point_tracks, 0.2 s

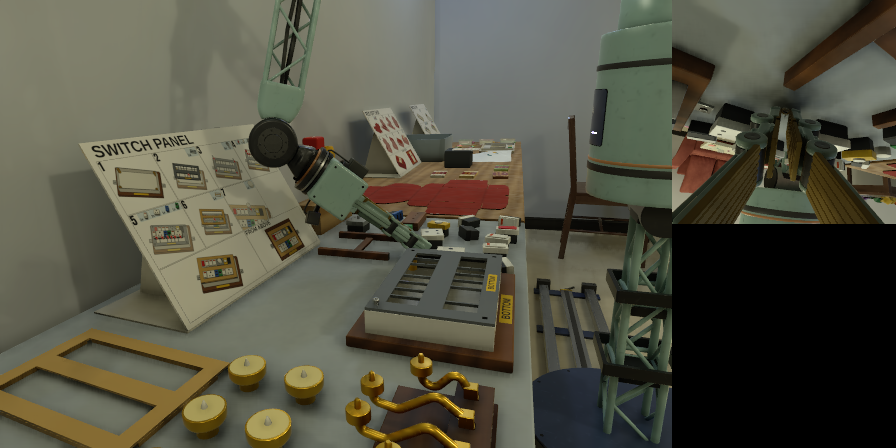R 158 39 874, 80 55 25, -13 -26 96, 8. Base. Camera 304, -5 -96 -26
0: (367.9, 209.1, 0.843)
1: (417.7, 245.2, 0.860)
2: (413.4, 240.8, 0.887)
base: (0.000, 0.000, 0.000)

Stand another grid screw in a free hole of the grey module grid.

0: (368.0, 209.0, 0.843)
1: (417.6, 245.1, 0.861)
2: (413.5, 240.9, 0.887)
